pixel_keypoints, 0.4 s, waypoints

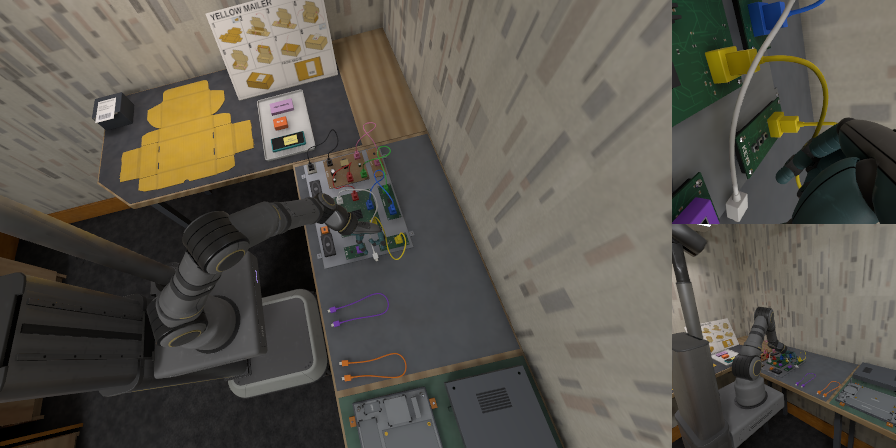R 111 72 893, 27 80 53, 95 -30 -3, 24, tips 13 14 104, 13 65 106, 5 37 62. Base. Camera 903, -12 -39 -91

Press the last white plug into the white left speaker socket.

R528493529532543528543539528t500506500i500493500m500500500 B500500500
